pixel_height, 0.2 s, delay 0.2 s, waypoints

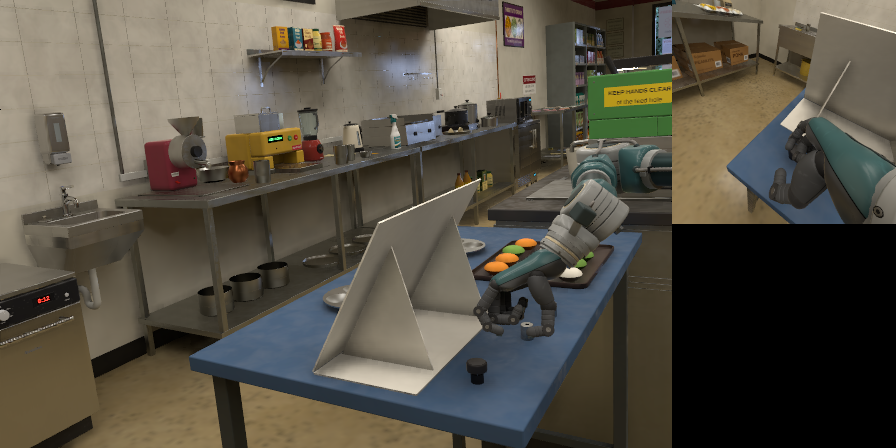R 226 357 817, -17 92 -37, -94 -3 34, 17, tips 17 24 106, 17 70 107, 7 44 74, -10 40 66, -21 40 59. Base. Camera 440, -2 20 98, 100 9 0

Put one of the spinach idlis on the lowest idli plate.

R514339083499500500501t500500500i500500501m500500500r500501499l499500500 B537429559
